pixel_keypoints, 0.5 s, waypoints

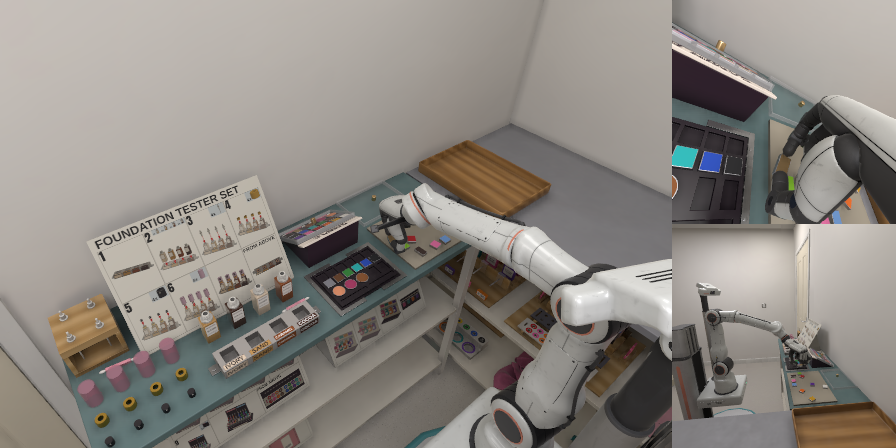R 162 47 1283, 7 68 73, -25 -70 67, 14, tips 25 41 155, 25 90 157, 9 64 89, -15 61 79, -31 59 72. Base. Camera 930, 0 -75 -66

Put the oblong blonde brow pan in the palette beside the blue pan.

R542512460543557470538550461t501509497i501492497m500500500r500500500l501500500 B500500500
